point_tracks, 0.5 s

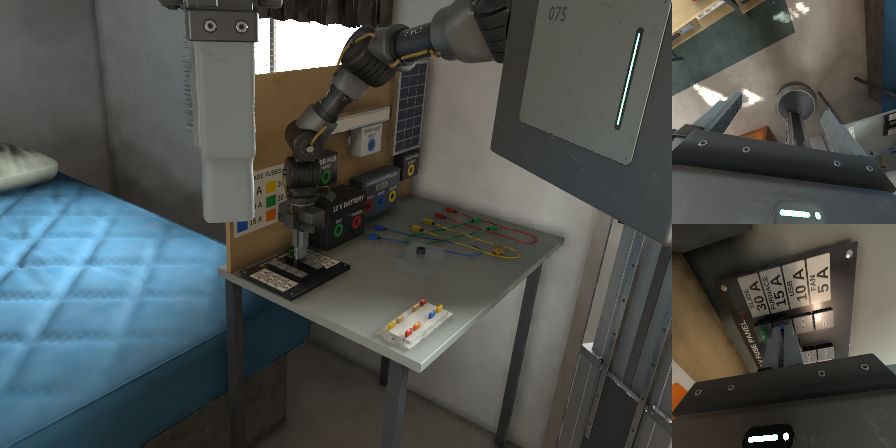R -88 69 1413, -5 92 39, 78 28 -56, 4. L -60 -36 294, -5 92 39, -25 -38 89, 110. Base. Camera 1453, 5 -92 -38
0: (300.4, 205.4, 1.366)
1: (295.7, 249.4, 1.419)
2: (302.8, 252.3, 1.406)
10: (207.8, -116.8, 0.248)
11: (209.5, 123.2, 0.352)
12: (228.3, 195.6, 0.236)
base: (0.000, 0.000, 0.000)

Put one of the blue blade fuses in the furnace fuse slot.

0: (300.0, 212.7, 1.374)
1: (296.1, 256.5, 1.425)
2: (302.1, 259.0, 1.414)
10: (206.0, -116.0, 0.249)
11: (208.4, 123.3, 0.352)
12: (226.6, 195.3, 0.237)
